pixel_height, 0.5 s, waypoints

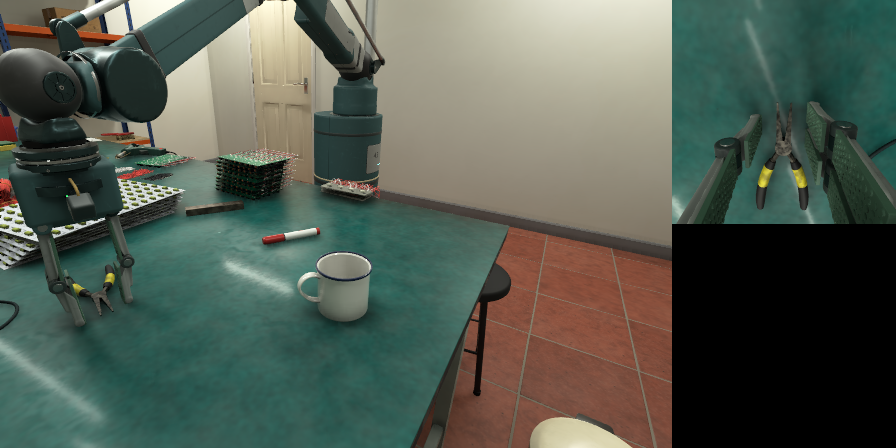R -362 322 452, 0 100 0, -74 0 -67, 54. Camera 346, 1 39 92, 100 -2 0

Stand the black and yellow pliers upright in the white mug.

R099293026500500500460
